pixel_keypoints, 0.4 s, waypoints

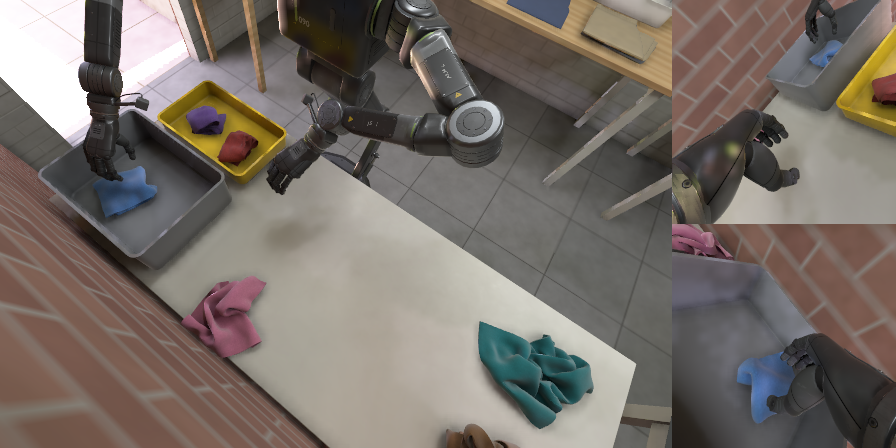R -581 -158 890, -8 47 88, -23 85 -47, 59, tips 15 10 124, 21 84 126, 4 83 125, -12 83 122, -27 85 109. L -132 -123 871, -20 48 86, 84 -37 40, 50, tips 15 -14 124, 21 -79 125, 4 -79 125, -13 -80 122, -27 -82 110. Base. Camera 892, 7 -42 -90

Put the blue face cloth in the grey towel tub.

R268359525297391519286419527t500508500i500494500m500496500r500495500l500495500 L454385499463424501437438498t500500500i500500500m500500500r500500500l500500500 B500500500
